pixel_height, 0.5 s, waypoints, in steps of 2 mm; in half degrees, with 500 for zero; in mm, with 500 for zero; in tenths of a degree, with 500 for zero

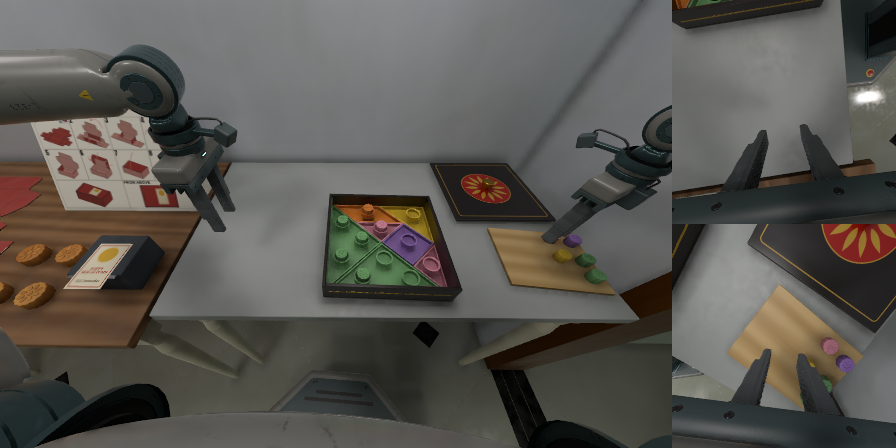R 516 408 328, -1 100 0, 91 1 41, 39. L -247 358 336, 0 100 0, -4 0 -100, 49. Base. Camera 1289, 0 75 66, 100 0 0

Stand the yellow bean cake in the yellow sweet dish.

R576245423499500499500 L222215466500500500500 B500499500
